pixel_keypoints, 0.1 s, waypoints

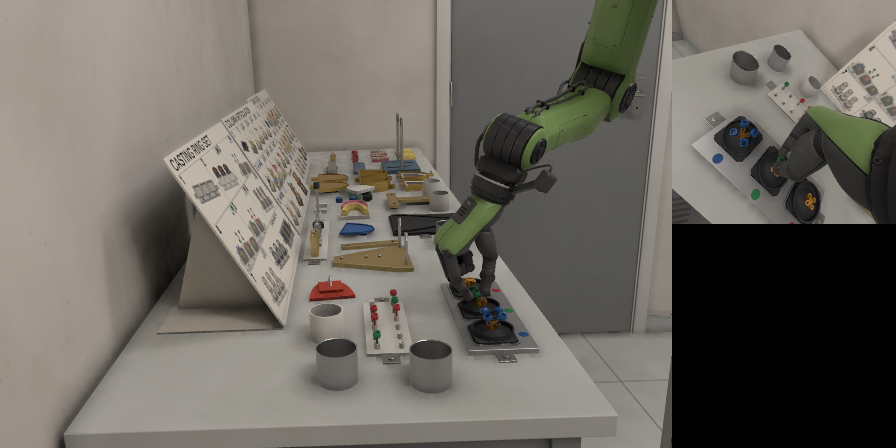R 205 97 896, 27 89 37, -95 32 -8, 3, tips 16 33 125, 16 58 126, 7 45 66, -10 42 58. Base. Camera 406, -4 -96 -28

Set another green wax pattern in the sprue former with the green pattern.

R621487500646590500627600499t500497500i499506500m500499503r500499504 B500500499
